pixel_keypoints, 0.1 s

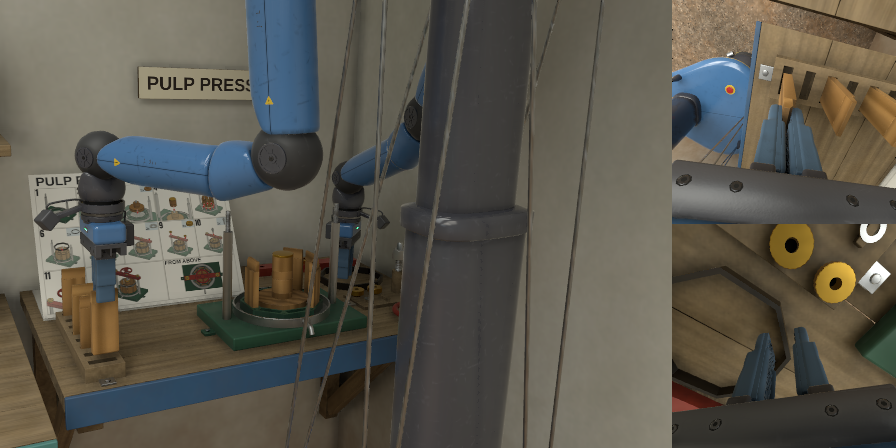R 19 111 1647, -5 97 22, -26 20 -95, 22. L -374 111 1137, -5 97 23, -54 -22 82, 7. Base. Camera 1270, 5 -97 -23

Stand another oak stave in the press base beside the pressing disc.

R510495500 L285476512283581507289586515 B500500500
